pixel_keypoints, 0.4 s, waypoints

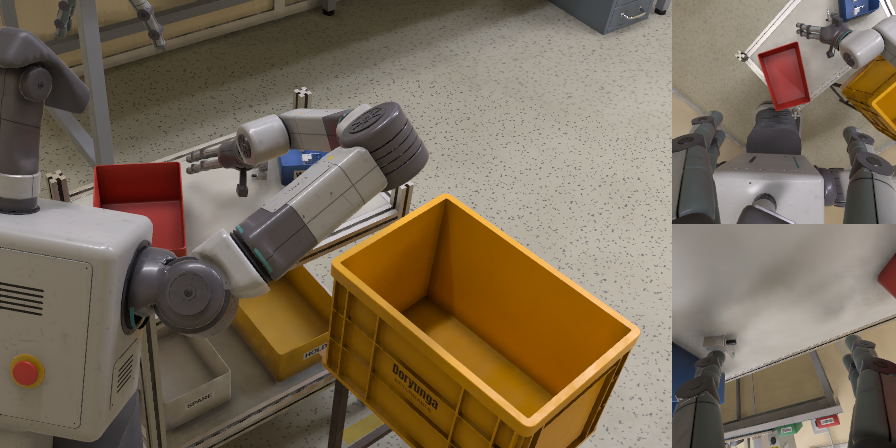R -218 -117 1839, -37 14 92, -93 -2 -37, 126, tips 0 -75 146, 12 74 147, -12 74 146. L -339 -287 1373, -8 73 68, 98 17 -7, 126, tips 0 75 145, 12 -74 147, -12 -74 147. Camera 1879, 7 -73 -68

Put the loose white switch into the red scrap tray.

R408404492425425493355418492t500501500i500500500m500499500 L268121500
